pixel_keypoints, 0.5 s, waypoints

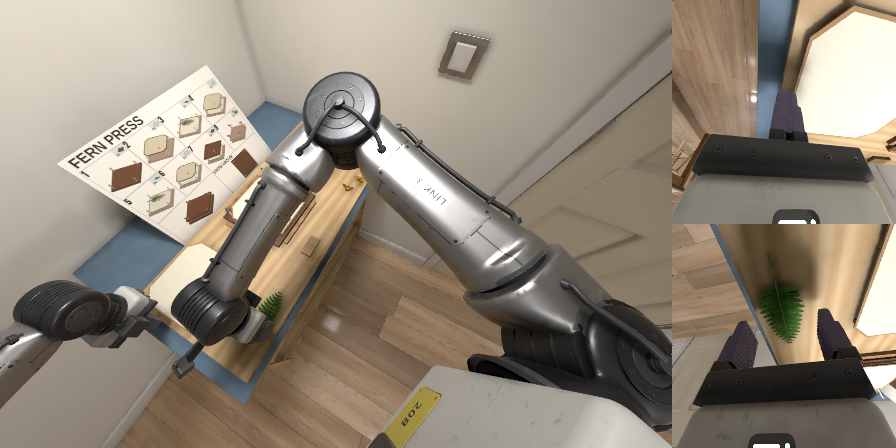R -182 205 478, 0 47 88, -88 -42 23, 75. L -411 211 492, 0 48 88, 48 -77 42, 0. Base. Camera 604, 0 -48 -88

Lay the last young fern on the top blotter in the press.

R403637602439662582406630579 L263631500317635500310648500 B500500500
